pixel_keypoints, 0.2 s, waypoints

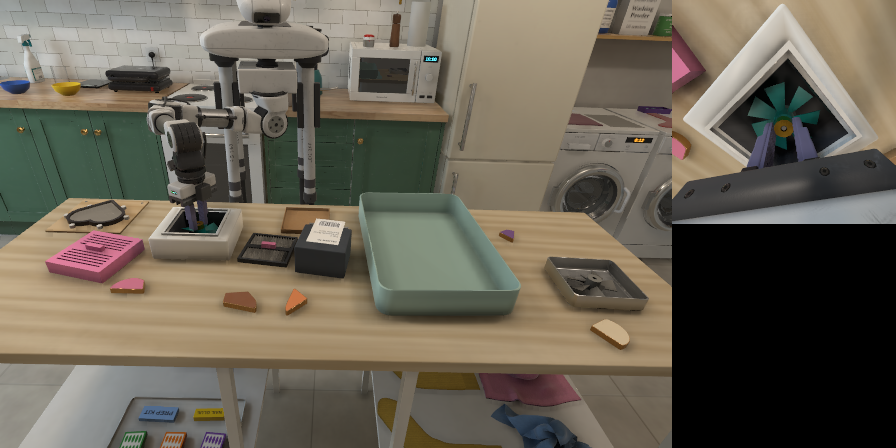R -355 -5 1005, -4 87 50, 48 -42 77, 25. Base. Camera 567, 3 -87 -50

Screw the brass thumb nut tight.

R356432500354503495371489505
